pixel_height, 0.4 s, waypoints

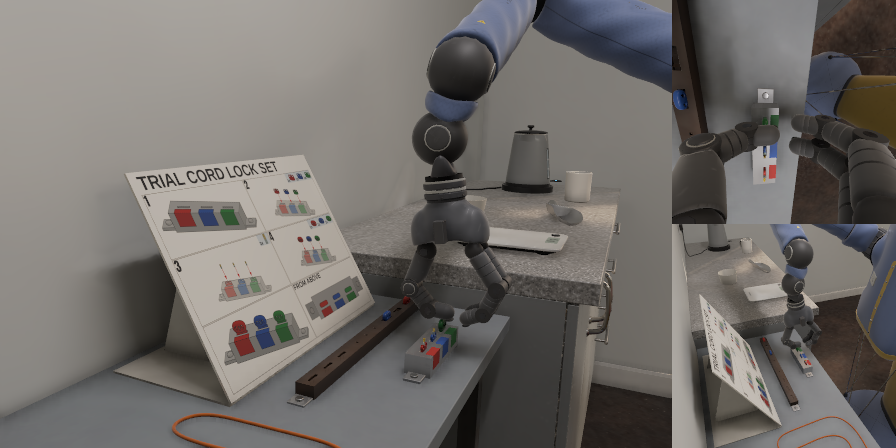R 180 288 788, 13 99 -7, 88 -15 -45, 11, tips 0 -17 156, 15 17 160, -15 17 160. Camera 334, 0 18 98, 100 -1 0

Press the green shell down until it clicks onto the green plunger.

R458321045499500498508t500493507i500499500m500499500
